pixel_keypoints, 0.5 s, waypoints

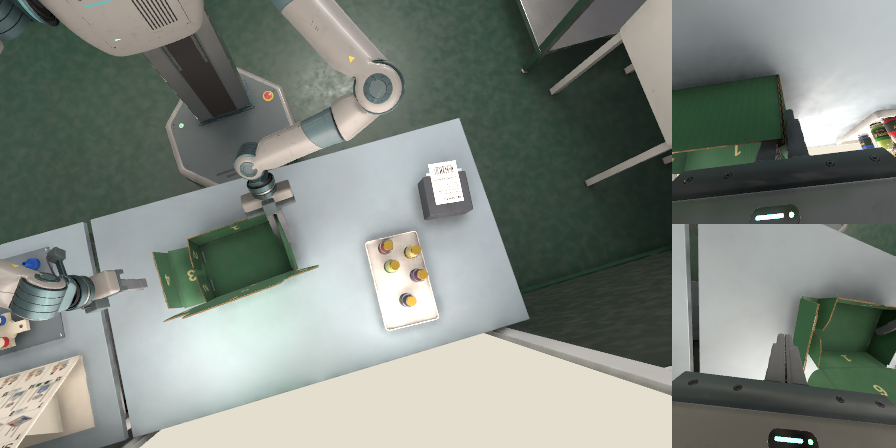R -480 148 977, 23 6 97, 91 -36 -19, 0. L -140 40 1107, 23 73 64, 94 -34 4, 9. Base. Camera 1132, 0 -15 -99

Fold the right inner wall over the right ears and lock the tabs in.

R268602567307594556314589550 L435471500452518500445521500 B500500500
